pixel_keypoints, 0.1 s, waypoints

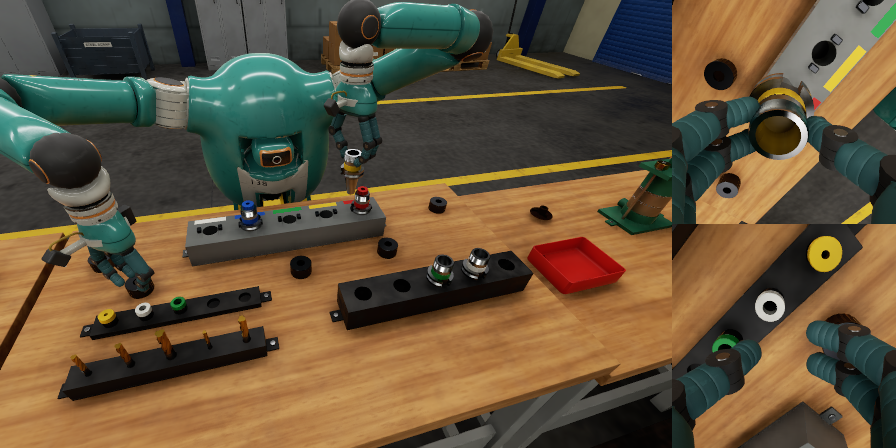R -358 98 580, -3 77 64, -90 -30 32, 28, tips 0 -23 146, 12 22 147, -12 22 147. L 34 -145 687, -2 78 62, -75 -42 51, 25, tips 0 20 145, 12 -23 146, -12 -22 146. Base. Camera 549, 3 -78 -63

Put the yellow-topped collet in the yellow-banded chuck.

R232535476273617479257604476t500502500i500499500m500499500 L493334562489410553497418559t500472486i500522492m500522491 B501499500
